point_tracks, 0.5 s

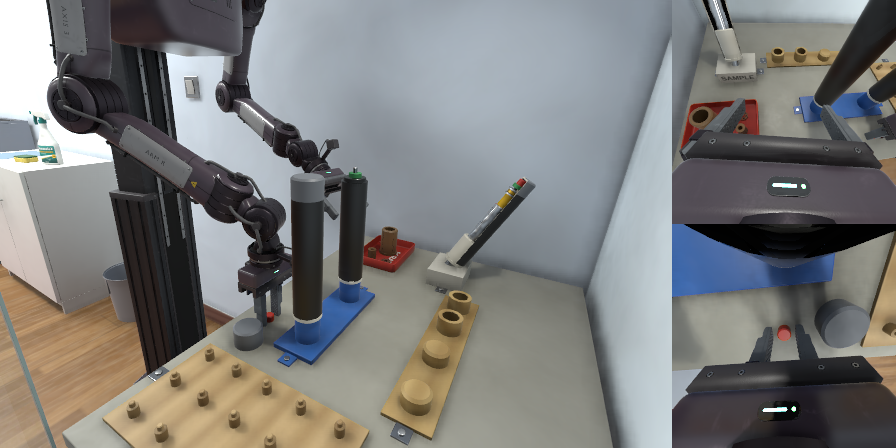R -138 186 687, -3 94 34, -52 27 -81, 32. L 34 -39 845, 60 74 -31, -66 24 -71, 110. Base. Camera 420, 3 -94 -34
0: (265.7, 260.7, 0.647)
1: (276.3, 307.3, 0.708)
2: (259.2, 319.7, 0.666)
10: (320.7, 174.8, 0.882)
11: (331.0, 213.3, 0.798)
12: (363.7, 202.8, 0.891)
base: (0.000, 0.000, 0.000)

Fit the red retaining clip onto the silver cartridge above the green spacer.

0: (265.8, 260.8, 0.647)
1: (271.4, 311.0, 0.695)
2: (264.8, 315.8, 0.679)
10: (320.7, 174.8, 0.882)
11: (331.1, 213.3, 0.798)
12: (363.7, 202.8, 0.891)
